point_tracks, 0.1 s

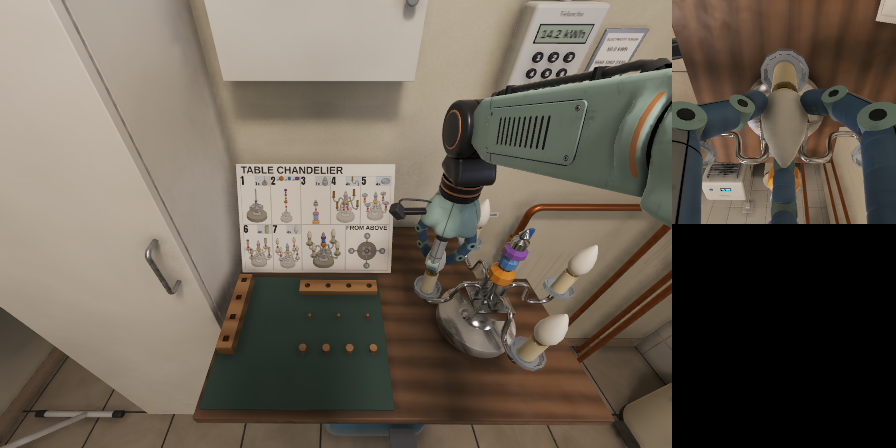R 190 66 535, 1 76 65, 50 -57 65, 29, tips 0 -22 146, 20 11 146, -19 11 145. Base. Head 0 41. Camera 636, 0 -75 -66
0: (452.2, 207.3, 0.457)
1: (432.0, 266.3, 0.520)
2: (439.0, 249.6, 0.551)
3: (0.000, -0.022, 0.146)
4: (0.020, 0.011, 0.146)
5: (-0.019, 0.011, 0.145)
base: (0.000, 0.000, 0.000)
head: (0.000, 0.716)

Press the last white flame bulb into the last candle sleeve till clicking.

0: (451.5, 209.5, 0.460)
1: (432.6, 265.2, 0.527)
2: (437.4, 253.6, 0.549)
3: (0.000, -0.005, 0.137)
4: (-0.001, -0.002, 0.135)
5: (0.001, -0.001, 0.134)
